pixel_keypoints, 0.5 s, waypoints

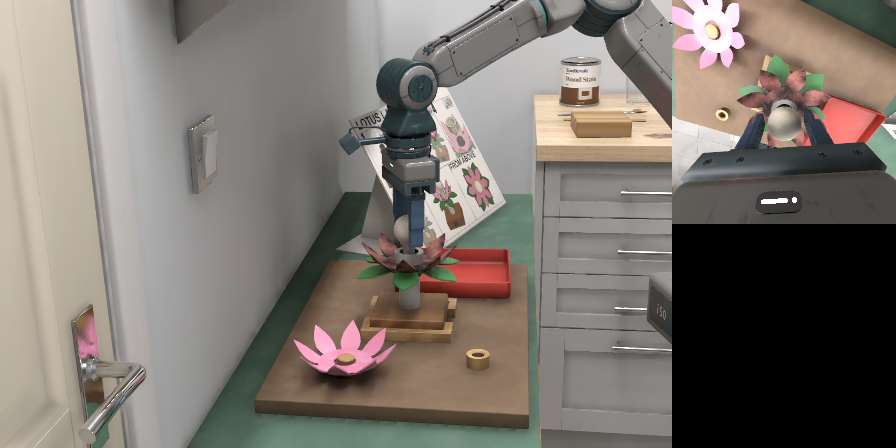R 109 12 1441, 3 95 31, -26 -29 92, 56. Camera 634, -4 -95 -31

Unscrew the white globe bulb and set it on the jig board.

R570396500559522503582501497
